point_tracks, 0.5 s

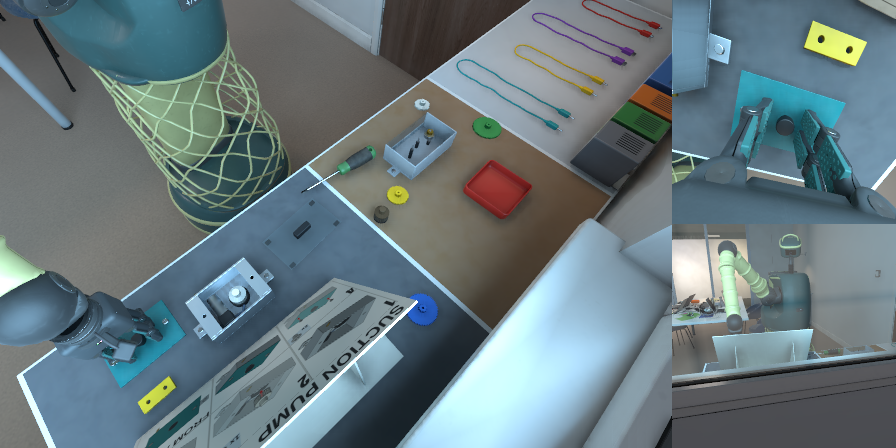R -356 205 596, 1 47 88, -72 62 -32, 40. Camera 645, -1 -46 -89
0: (91.2, 324.4, 0.490)
1: (150.3, 325.7, 0.606)
2: (119.9, 350.0, 0.587)

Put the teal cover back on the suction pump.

0: (90.8, 324.3, 0.489)
1: (140.2, 333.5, 0.598)
2: (130.0, 341.7, 0.592)
